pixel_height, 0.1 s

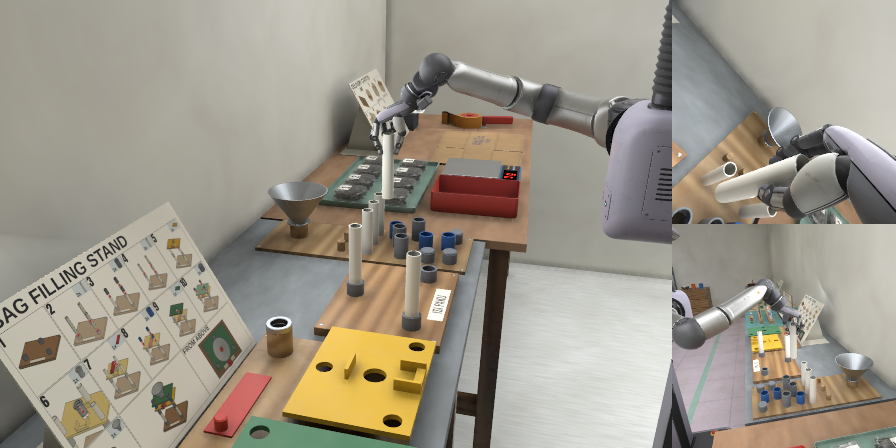R 112 360 1354, 0 100 1, -94 -1 35, 19, tips 13 22 104, 20 53 106, 5 53 105, -8 36 47. Base. Camera 617, 0 37 93, 100 1 0

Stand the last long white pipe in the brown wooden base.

R403161245499489499486t501516495i499492497m500493497r500500500 B500500500
